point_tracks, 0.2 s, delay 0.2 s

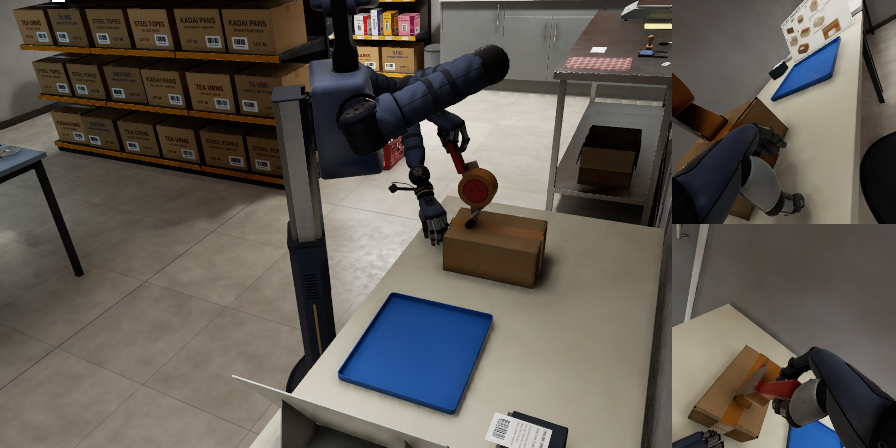R 347 -221 1650, 21 88 43, 86 5 -51, 17, tips 14 31 124, 22 63 125, 6 63 125, -10 43 56, -22 41 51. L 313 47 1861, 13 96 25, -17 -23 96, 70, tips 15 -5 124, 21 -90 125, 4 -90 125, -13 -90 122, -27 -92 108. Base. Camera 1786, -9 -87 -49
0: (448.3, 108.4, 1.598)
1: (447.3, 148.0, 1.660)
2: (459.4, 147.7, 1.640)
3: (0.014, 0.031, 0.124)
4: (0.022, 0.063, 0.125)
5: (0.006, 0.063, 0.125)
6: (-0.010, 0.043, 0.056)
7: (-0.022, 0.041, 0.051)
10: (426.2, 202.1, 1.831)
11: (425.2, 233.9, 1.904)
12: (434.3, 240.7, 1.818)
13: (0.015, -0.005, 0.124)
14: (0.021, -0.090, 0.125)
15: (0.004, -0.090, 0.125)
16: (-0.013, -0.090, 0.122)
17: (-0.027, -0.092, 0.108)
base: (0.000, 0.000, 0.000)

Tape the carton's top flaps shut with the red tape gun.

0: (459.5, 101.1, 1.573)
1: (458.8, 141.5, 1.632)
2: (465.9, 141.6, 1.621)
3: (0.017, 0.061, 0.112)
4: (0.020, 0.045, 0.118)
5: (0.005, 0.045, 0.117)
6: (-0.010, 0.044, 0.055)
7: (-0.021, 0.041, 0.052)
10: (426.5, 201.2, 1.828)
11: (425.4, 233.0, 1.902)
12: (434.6, 239.8, 1.815)
13: (0.016, -0.005, 0.125)
14: (0.021, -0.089, 0.125)
15: (0.004, -0.089, 0.125)
16: (-0.012, -0.089, 0.122)
